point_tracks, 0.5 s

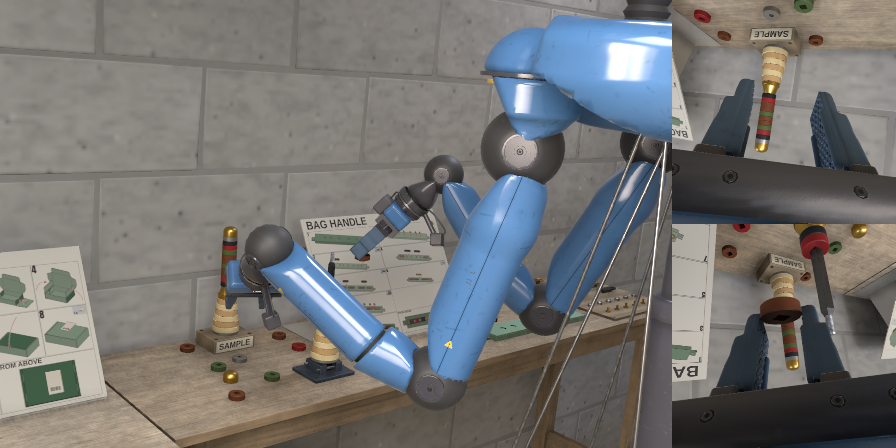R 50 50 1613, -70 65 30, -24 18 -95, 30. L -161 135 1444, -26 44 86, -96 -2 -28, 49. Base. Camera 622, 8 -98 -20
0: (403.7, 208.6, 1.577)
1: (362.6, 245.3, 1.636)
2: (357.4, 250.5, 1.589)
10: (256.5, 272.9, 1.340)
11: (225.6, 298.7, 1.434)
12: (263.7, 298.6, 1.453)
base: (0.000, 0.000, 0.000)

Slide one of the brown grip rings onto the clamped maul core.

0: (376.0, 195.1, 1.544)
1: (334.6, 233.4, 1.601)
2: (329.3, 237.9, 1.558)
10: (256.7, 272.9, 1.340)
11: (225.7, 298.7, 1.434)
12: (263.8, 298.6, 1.453)
